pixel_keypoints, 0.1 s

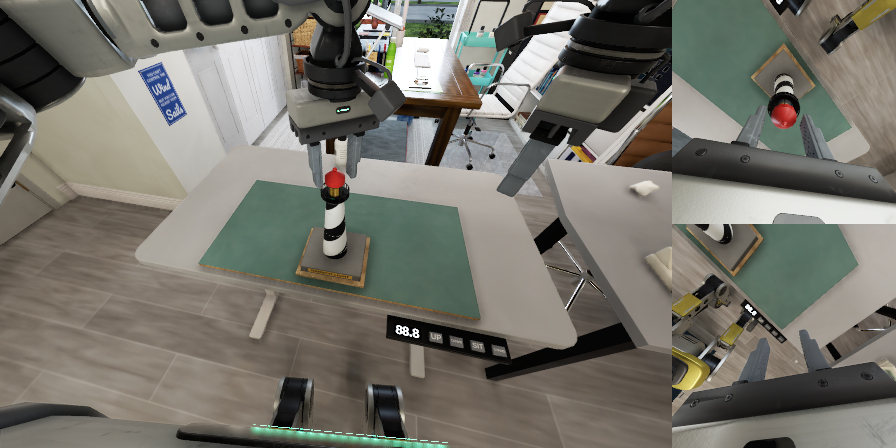R 233 -63 290, 0 65 76, 66 -57 49, 43. L -2 -81 358, 0 66 75, -91 31 -27, 48. Base. Head 4 49. Camera 469, 0 -66 -75

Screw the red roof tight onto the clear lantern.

R760263501 L494277454 B500500500 E500500
